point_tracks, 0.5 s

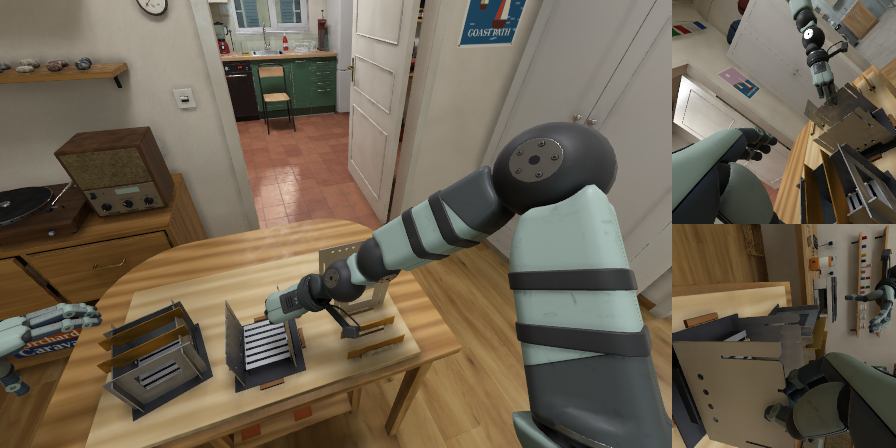R -111 186 560, -23 35 91, -92 23 -32, 0, tips 12 36 104, 20 44 105, 5 44 105, -8 36 47. L -413 197 406, 29 51 81, -64 73 -24, 81, tips 13 22 96, 18 -101 97, 3 -102 98, -10 -102 95. Base. Camera 644, 0 -77 -63
0: (285.4, 308.6, 0.451)
1: (286.7, 310.5, 0.563)
2: (277.3, 313.7, 0.557)
3: (0.012, 0.036, 0.104)
4: (0.020, 0.044, 0.105)
5: (0.005, 0.044, 0.105)
6: (-0.008, 0.036, 0.047)
10: (-53.0, 340.1, 0.310)
11: (32.5, 382.0, 0.395)
12: (90.8, 325.6, 0.418)
13: (0.013, 0.022, 0.096)
14: (0.018, -0.101, 0.097)
15: (0.003, -0.102, 0.098)
16: (-0.010, -0.102, 0.095)
base: (0.000, 0.000, 0.000)

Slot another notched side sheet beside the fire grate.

0: (286.4, 313.9, 0.461)
1: (287.5, 314.8, 0.573)
2: (278.2, 318.0, 0.566)
3: (0.018, 0.071, 0.081)
4: (0.015, 0.024, 0.094)
5: (0.003, 0.025, 0.093)
10: (-52.9, 340.0, 0.310)
11: (32.6, 381.9, 0.395)
12: (90.9, 325.5, 0.418)
13: (0.013, 0.023, 0.096)
15: (0.003, -0.102, 0.097)
16: (-0.011, -0.102, 0.094)
